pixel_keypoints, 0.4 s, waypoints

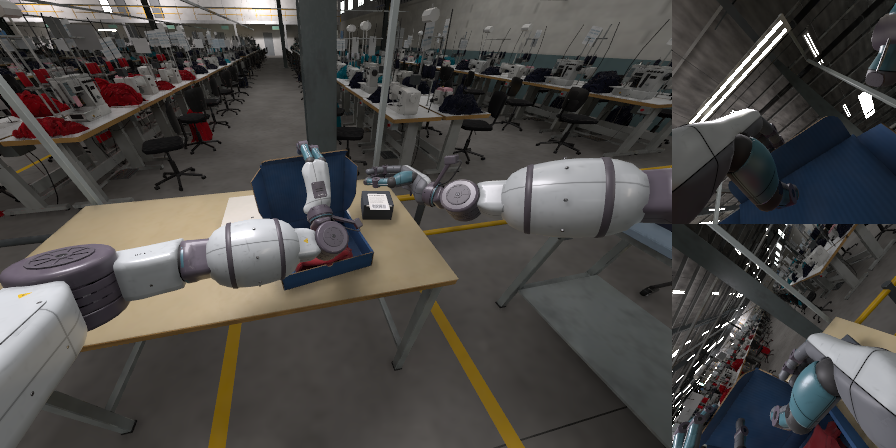R 105 -137 667, -97 -4 22, 21 -48 85, 45, tips 21 25 153, 30 91 155, 6 90 154. L -83 -174 655, -37 -53 76, 3 82 58, 54, tips 22 -22 153, 29 -96 154, 6 -97 153. Base. Camera 574, 0 -77 -63

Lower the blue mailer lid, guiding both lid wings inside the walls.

R576429500t500499500i500500500m500500500 L485437405476432426471398433t500499500i500502501m500502501 B501500500
